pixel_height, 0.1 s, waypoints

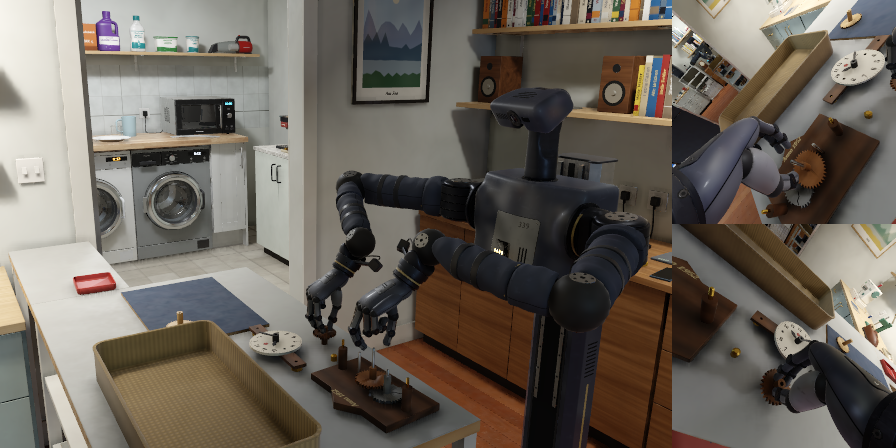R -19 619 1396, 0 100 0, -88 0 -48, 6, tips 16 35 125, 24 56 126, 6 56 126, -10 41 59, -21 41 54. L 85 542 1154, 0 100 -1, 97 0 24, 36, tips 15 -21 125, 24 -72 126, 7 -72 126, -10 -41 66, -21 -39 60. Base. Camera 666, 0 25 97, 100 -1 0

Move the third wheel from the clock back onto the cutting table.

R324325048500500500502t500499500i500502500m500502500r500500500l501500500 L373348104500500500490t500495500i500507500m500506500r500500500l500500500 B500500500
